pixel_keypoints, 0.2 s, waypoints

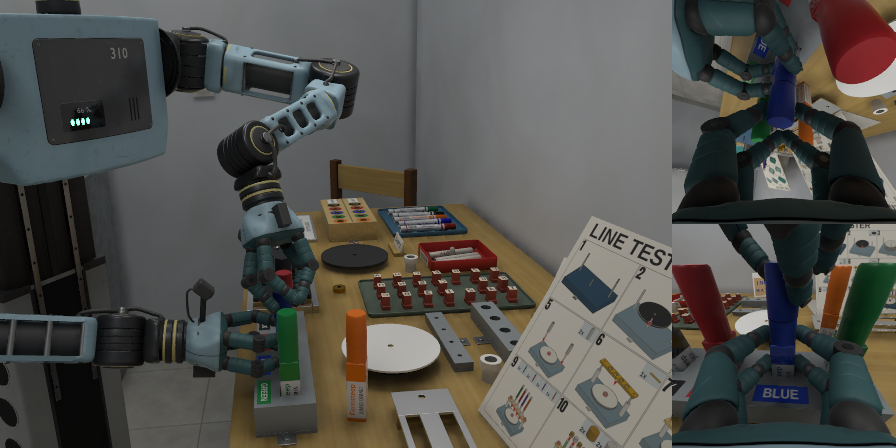R -77 168 854, 98 4 19, 17 28 -94, 19, tips 18 -18 131, 19 16 131, -19 16 130, -19 -18 130. L -62 101 821, 29 94 -17, 81 -15 57, 17, tips 18 14 129, 19 -19 130, -19 -5 130, -19 3 131. Base. Camera 487, -2 -96 -29

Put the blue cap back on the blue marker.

R360673500445667492447679508t499538477i500449453m501451445r501551444 L432497504462617500448622510t501465477i500552449m500546445r500453442
